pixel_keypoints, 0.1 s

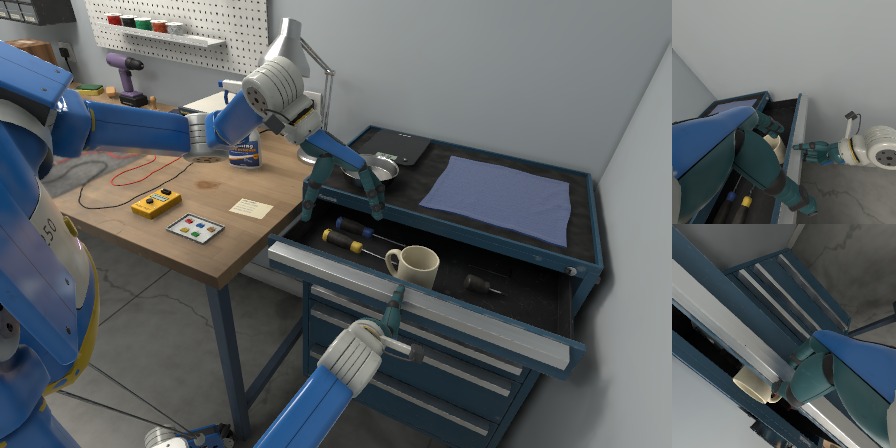R 124 134 737, 43 -71 56, 8 65 76, 0, tips 14 37 123, 17 51 123, 4 51 124. L 11 -18 633, 0 96 27, -99 4 -13, 96, tips 15 13 122, 21 -105 124, 4 -106 125. Camera 591, 5 -81 -58

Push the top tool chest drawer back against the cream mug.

R546666538569584537568592536t506534482i502485493m500496498 L507371502471484502540481502t500500500m500499499
